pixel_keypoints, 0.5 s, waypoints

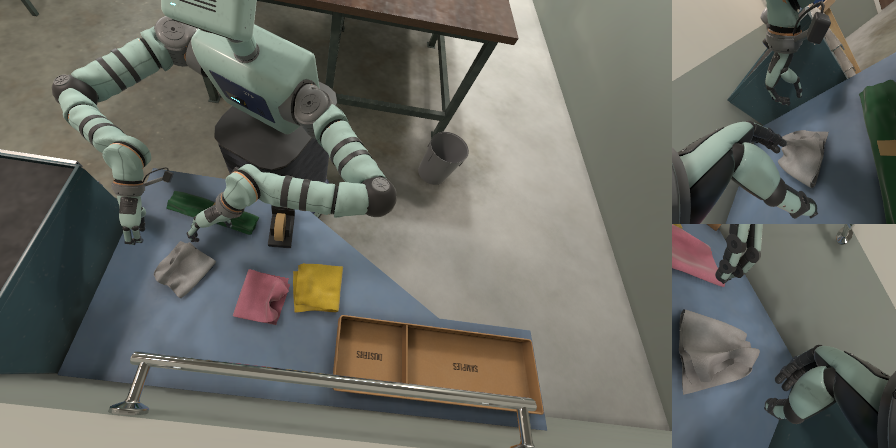R -504 25 778, -27 56 78, 9 82 -56, 21, tips 13 23 104, 18 56 105, 3 56 105. L -320 16 784, -20 46 87, 87 -32 37, 73, tips 12 3 105, 18 -82 106, 3 -82 106. Base. Camera 875, 11 -43 -90

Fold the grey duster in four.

R301498484314524489317548491t500497500i500504500m500504500 L363447543389465544359500537t500502500i500497500m500497500 B500500500
